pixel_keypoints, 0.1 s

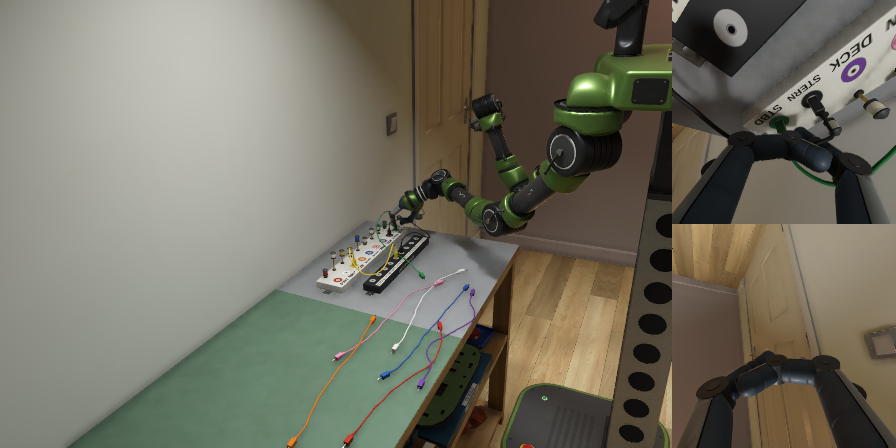R 562 -371 2040, -12 18 98, -99 3 -13, 0, tips 0 -17 145, 12 -21 97, -12 20 147. L 235 -3 1949, -34 67 66, -93 -12 -35, 0, tips 0 18 145, 12 21 98, -12 -20 147. Base. Camera 1624, -7 -92 -39

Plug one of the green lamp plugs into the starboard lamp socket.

R654340500t500500500i500500500m500500499 L579447483562481482569483484t500500500i500500500 B500500500
